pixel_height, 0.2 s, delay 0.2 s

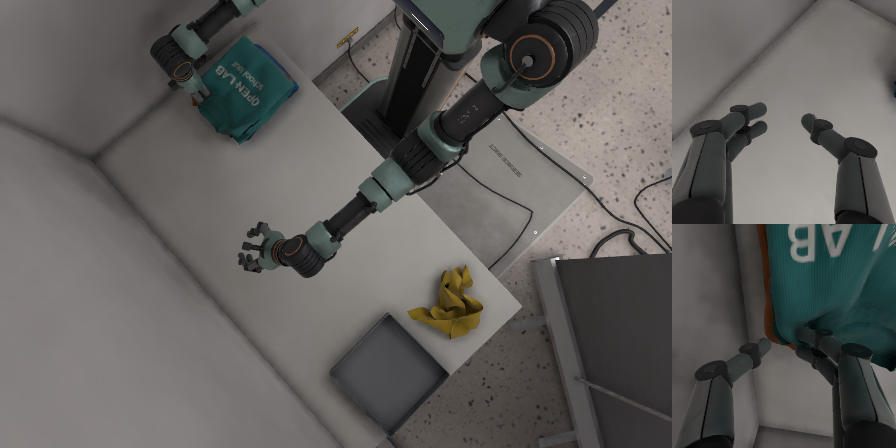R -380 1238 496, -9 99 8, 73 12 -68, 27, tips 0 -23 145, 12 22 146, -12 20 146. L -210 1168 68, -63 77 13, 21 0 98, 38, tips 0 28 146, 12 -27 146, -12 -27 147. Base. Camera 1322, 0 99 10, 100 0 0

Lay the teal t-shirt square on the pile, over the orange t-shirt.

R192087087500500500499t500501500i500500500m500501500 L248245154500500500501t500500500i500500500m500500500 B500500500
